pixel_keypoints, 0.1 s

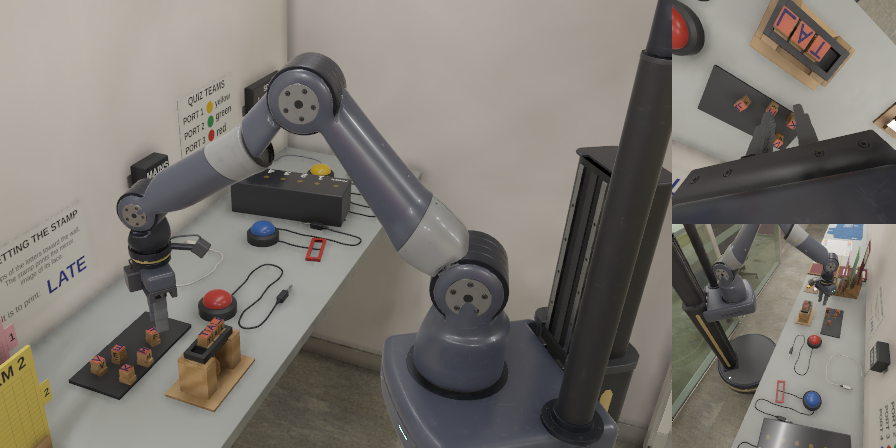R -310 166 1208, -2 88 48, 48 43 -76, 28. Base. Camera 853, 3 -88 -48

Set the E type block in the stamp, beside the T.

R299557512308631513305655509
